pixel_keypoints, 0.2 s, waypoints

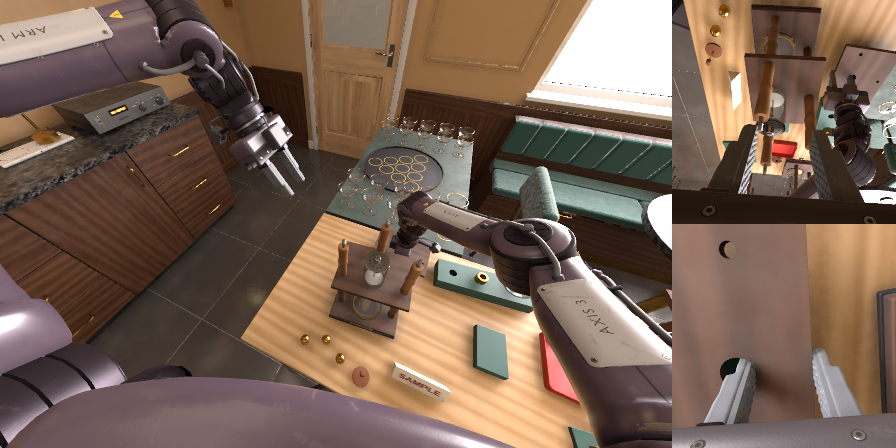R 224 134 811, -1 65 76, -42 68 -60, 41. L -90 -84 466, 47 70 54, 36 -70 61, 40. Base. Head 11 49. Camera 745, 0 -65 -76

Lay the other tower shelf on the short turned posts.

R570516472564539472560556479 L418359499 B500500500
